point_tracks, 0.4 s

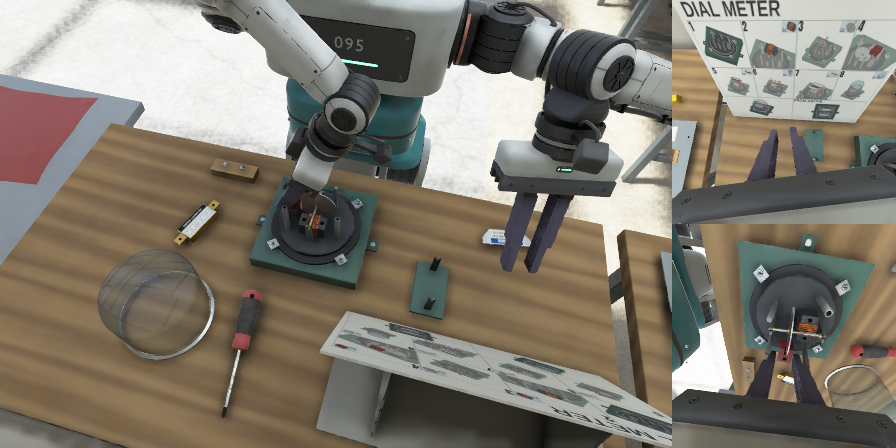R -87 -52 761, -42 40 81, -24 81 -53, 30. L 253 50 580, -4 82 56, -100 -6 2, 22. Base. Camera 1586, 1 -54 -84
0: (311.8, 159.2, 0.663)
1: (291.0, 183.6, 0.774)
2: (282.5, 205.2, 0.748)
10: (546.9, 182.8, 0.512)
11: (503.6, 258.6, 0.581)
12: (534.7, 260.5, 0.580)
base: (0.000, 0.000, 0.000)

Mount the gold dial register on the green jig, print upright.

0: (310.5, 147.6, 0.642)
1: (289.5, 174.8, 0.753)
2: (282.5, 197.4, 0.727)
10: (546.9, 182.8, 0.513)
11: (503.6, 258.6, 0.581)
12: (534.7, 260.5, 0.580)
